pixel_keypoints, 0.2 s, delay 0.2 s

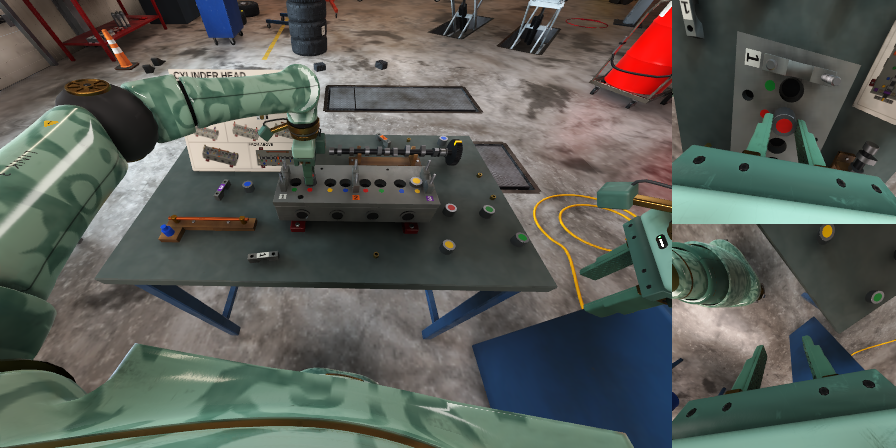R 370 93 318, 0 60 80, 49 -70 53, 51. L -70 -131 598, 0 60 80, 1 -80 60, 32. Base. Camera 530, 0 -59 -80

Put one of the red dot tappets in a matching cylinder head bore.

R863529500 L468372517474423510472438521
